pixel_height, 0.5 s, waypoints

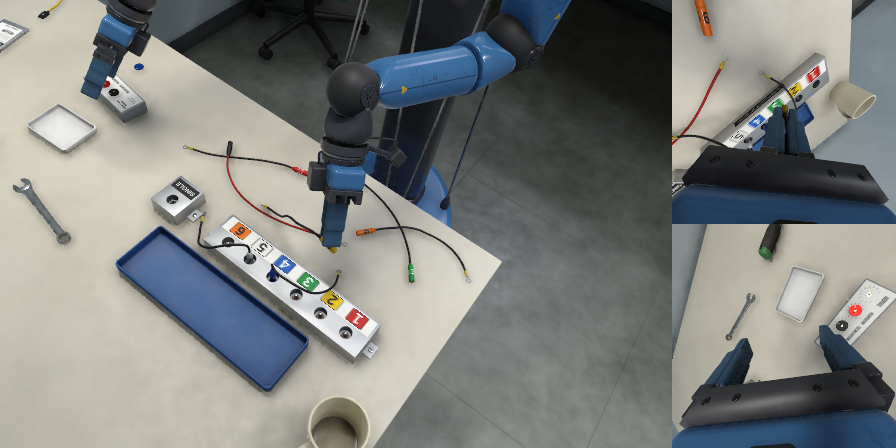R -364 649 731, -48 82 -33, -5 35 94, 94. L 50 670 434, -7 85 -53, 17 -51 -84, 8. Camera 779, 7 82 56, 100 -9 0

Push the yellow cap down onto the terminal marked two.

R099078130 L332279093511456564492
